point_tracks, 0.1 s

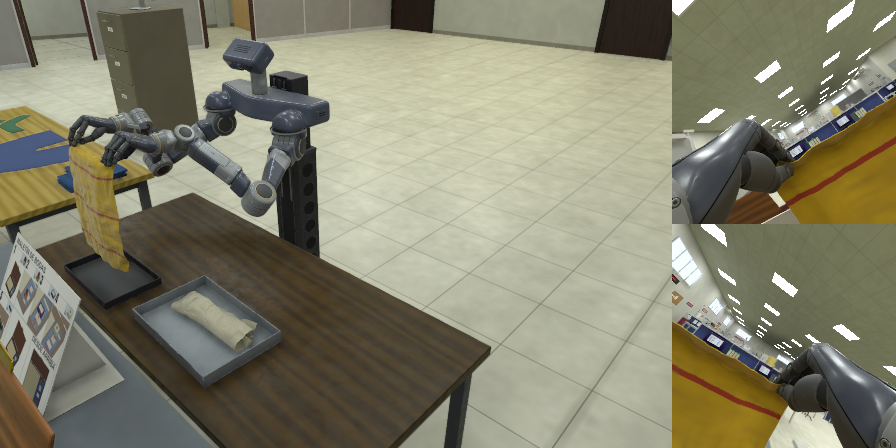R -818 -252 1635, -53 79 -32, -38 -56 -74, 0, tips 15 50 122, 23 53 127, 3 51 127, -12 47 122, -27 49 109. L -664 -182 1504, -63 74 -23, 38 56 74, 0, tips 15 -41 124, 22 -50 126, 3 -47 125, -12 -47 122, -27 -49 109. Base. Camera 990, -1 -88 -48
0: (101.0, 115.5, 1.674)
1: (77.7, 145.0, 1.643)
2: (72.9, 140.7, 1.628)
3: (0.015, 0.050, 0.122)
4: (0.023, 0.053, 0.127)
5: (0.003, 0.051, 0.127)
6: (-0.012, 0.047, 0.122)
7: (-0.027, 0.049, 0.109)
10: (135.6, 130.9, 1.532)
11: (108.3, 162.2, 1.512)
12: (103.4, 157.8, 1.497)
13: (0.015, -0.041, 0.124)
14: (0.022, -0.050, 0.126)
15: (0.003, -0.047, 0.125)
16: (-0.012, -0.047, 0.122)
17: (-0.027, -0.049, 0.109)
base: (0.000, 0.000, 0.000)

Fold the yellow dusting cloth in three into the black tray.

0: (101.4, 115.1, 1.675)
1: (78.0, 144.6, 1.644)
2: (73.3, 140.3, 1.629)
3: (0.021, 0.085, 0.097)
4: (0.018, 0.024, 0.111)
5: (0.005, 0.035, 0.118)
6: (-0.012, 0.048, 0.122)
10: (136.0, 130.5, 1.533)
11: (108.7, 161.8, 1.512)
12: (103.8, 157.3, 1.498)
13: (0.022, -0.083, 0.097)
14: (0.018, -0.024, 0.111)
15: (0.006, -0.034, 0.117)
16: (-0.012, -0.048, 0.122)
base: (-0.001, 0.000, 0.000)
